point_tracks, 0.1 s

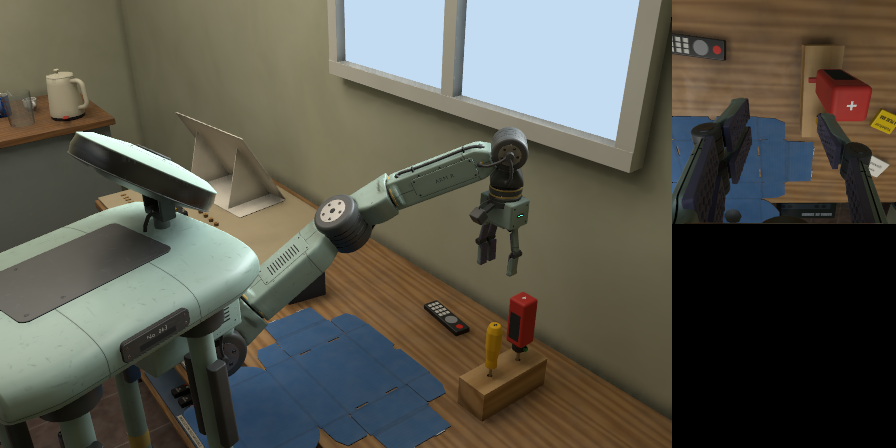R 337 76 1372, 3 89 45, 57 36 -74, 57. Base. Camera 980, -3 -89 -45
0: (502.9, 207.5, 1.317)
1: (484.5, 252.4, 1.401)
2: (512.5, 267.4, 1.343)
base: (0.000, 0.000, 0.000)

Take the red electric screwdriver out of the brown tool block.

0: (503.3, 207.7, 1.317)
1: (484.8, 252.7, 1.401)
2: (512.9, 267.6, 1.343)
base: (-0.008, -0.030, 0.000)
